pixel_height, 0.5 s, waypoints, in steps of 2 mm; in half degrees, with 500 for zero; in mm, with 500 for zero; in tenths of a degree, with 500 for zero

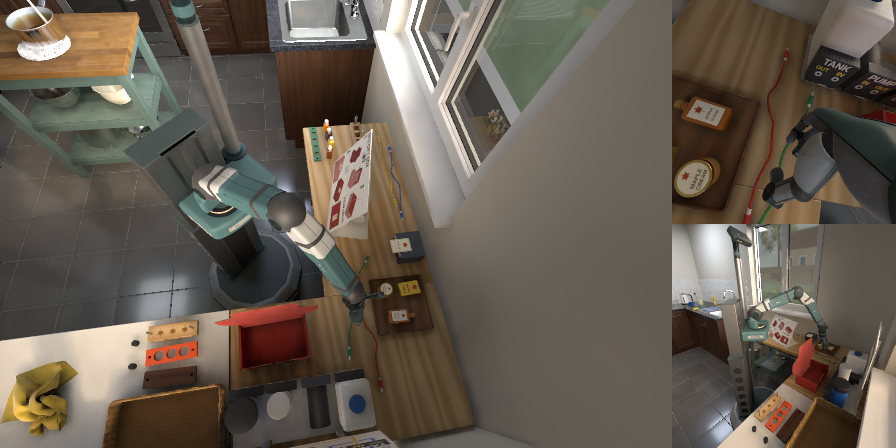R 175 1174 235, 31 82 48, -15 54 -83, 28, tips 16 17 107, 16 77 108, 6 44 74. Base. Camera 2037, 6 89 44, 100 -6 0

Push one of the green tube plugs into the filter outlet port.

R342330421528557533501t500499500i500500500m500500501 B500500500
